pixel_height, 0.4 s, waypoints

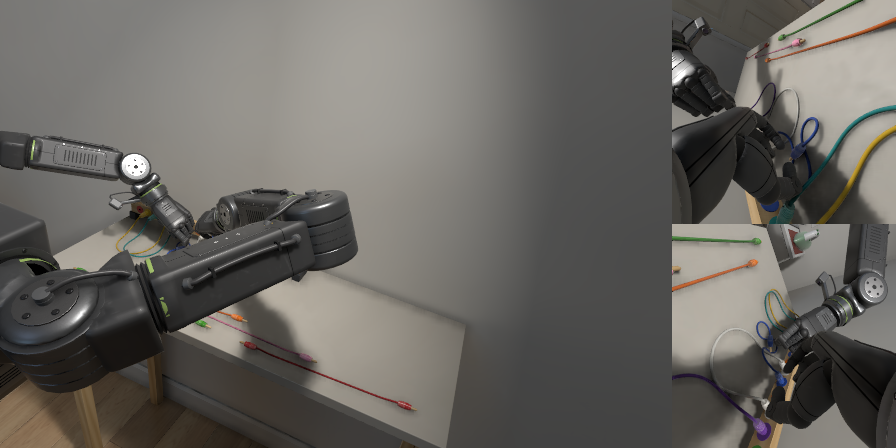R -186 570 830, 15 87 47, -93 -3 36, 10, tips 14 23 90, 14 56 92, 6 37 62, -8 34 56, -18 32 50. L -288 622 889, 25 93 28, -77 1 64, 10, tips 14 -23 90, 15 -55 92, 5 -37 62, -8 -34 55, -18 -33 50. Base. Camera 647, 8 50 86, 99 -16 0

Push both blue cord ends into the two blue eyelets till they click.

R216241077500500500501t500500500i500500500m500500500r500500500l500500500 L181249006498521503493t500495500i500505500m500500500r500500499l500500500 B500500500
